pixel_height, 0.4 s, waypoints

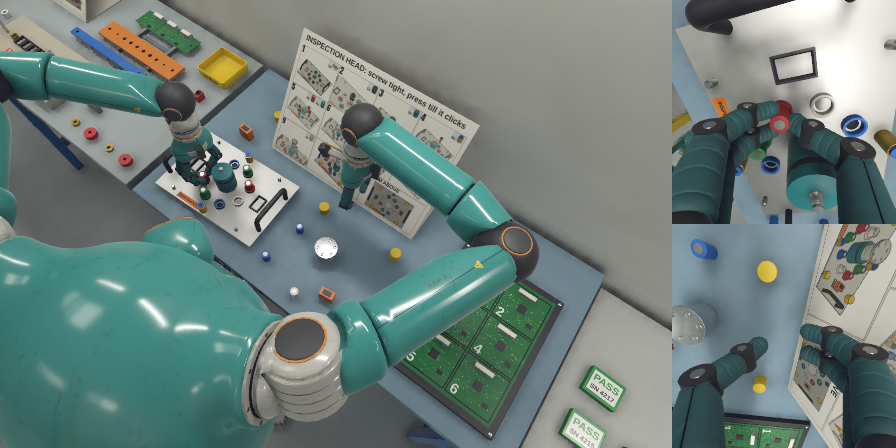R 57 798 451, 0 100 0, 42 0 91, 30, tips 0 -24 145, 12 23 147, -12 23 147. L -290 856 534, -3 100 -4, 76 5 65, 5, tips 0 11 143, 12 -12 145, -12 -11 146. Base. Camera 897, 2 90 43, 100 -2 0

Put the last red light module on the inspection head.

R392214094500481500499t500501500i500500500m500499500 L203172043500500500506t500503500i500497500m500496500 B500500500
